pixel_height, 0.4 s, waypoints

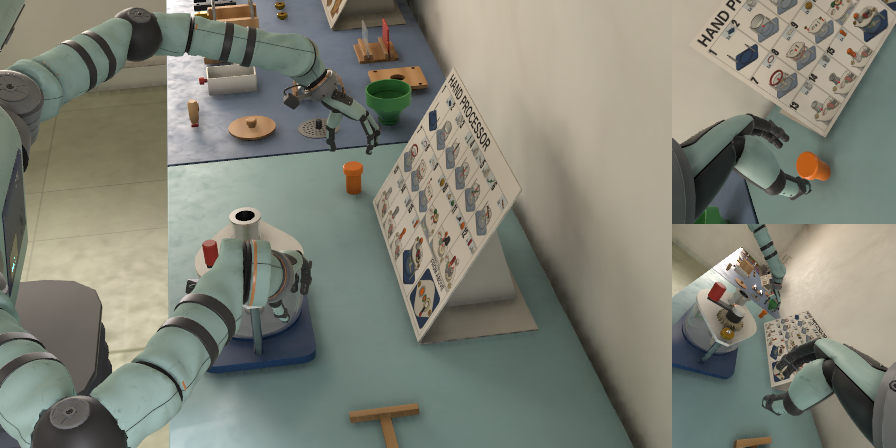R -94 875 1156, 10 97 24, 37 -26 89, 36, tips 12 15 105, 20 63 105, 5 64 106. L -10 985 1772, 0 100 0, -99 0 13, 55, tips 13 -5 105, 20 -73 105, 5 -73 105. Base. Camera 1082, -2 55 84, 100 4 0

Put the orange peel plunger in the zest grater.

R291300208500500500501t500500500i500499500m500500500 L350165056500500500499t500500500i500500500 B500500500
